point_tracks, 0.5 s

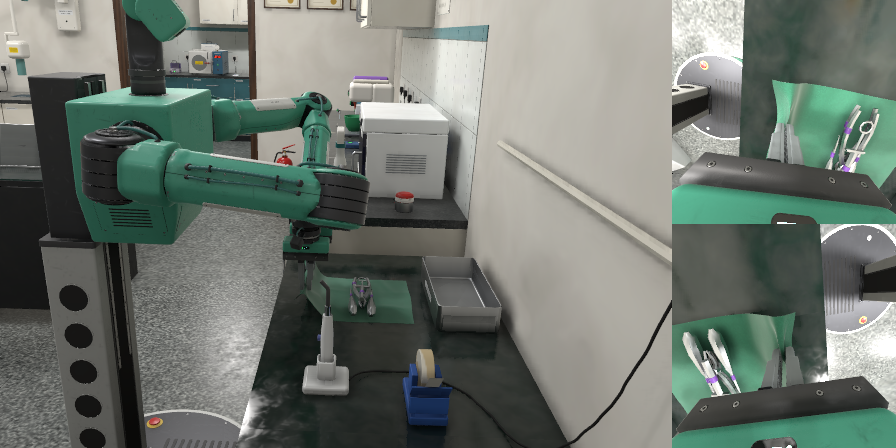R -75 151 1396, -3 95 31, -100 -3 1, 7. L -69 111 1511, -4 95 32, 100 5 -2, 2. Base. Camera 1421, 3 -95 -32
0: (305.4, 238.2, 1.359)
1: (310.2, 283.7, 1.396)
2: (299.4, 283.3, 1.396)
10: (310.5, 221.9, 1.473)
11: (313.4, 264.1, 1.511)
12: (305.4, 263.7, 1.512)
base: (0.000, 0.000, 0.000)

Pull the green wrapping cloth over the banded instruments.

0: (341.5, 213.2, 1.337)
1: (344.3, 260.0, 1.374)
2: (333.6, 259.5, 1.375)
10: (344.3, 199.6, 1.450)
11: (345.2, 243.0, 1.489)
12: (337.5, 242.5, 1.489)
